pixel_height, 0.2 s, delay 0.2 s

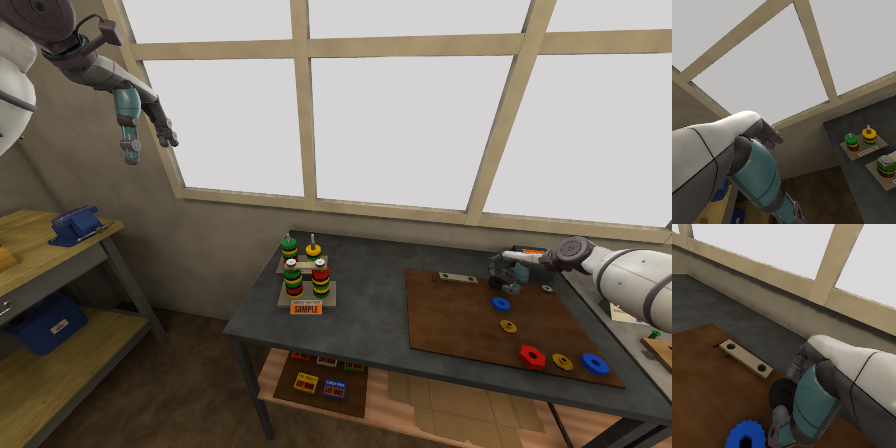R 568 618 624, -29 96 -3, -10 0 99, 30, tips 24 23 136, 25 92 136, 9 55 79. L -399 130 540, 0 100 0, 7 0 -100, 119, tips 22 14 152, 30 -130 154, 6 -130 154. Base. Camera 661, 0 52 86, 100 0 0

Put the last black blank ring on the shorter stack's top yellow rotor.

R471272073500505500485t500512496i502489496m500500500 L151146530 B500500500
